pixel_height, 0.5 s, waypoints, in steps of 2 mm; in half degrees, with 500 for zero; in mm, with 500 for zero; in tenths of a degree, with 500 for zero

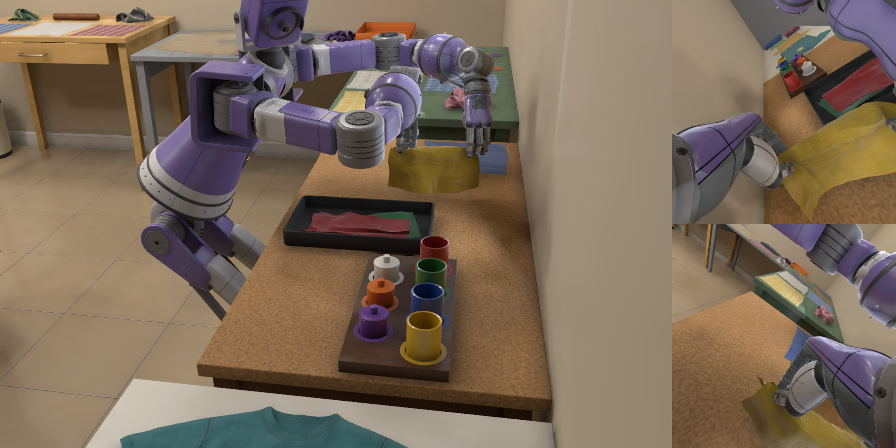R 150 604 1673, 0 100 0, 19 0 98, 0, tips 17 37 122, 17 52 125, 3 43 124, -13 47 122. L 321 605 1634, 0 100 0, 3 0 100, 0, tips 18 -43 121, 21 -56 124, 4 -42 123, -13 -47 122. Base. Camera 1541, -1 44 90, 100 2 0

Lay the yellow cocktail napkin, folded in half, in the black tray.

R377144474500499500500t502523489i503484493m502495497r500500500 L447148474499498500500t501481491i500514494m502505497r500500500 B500500500
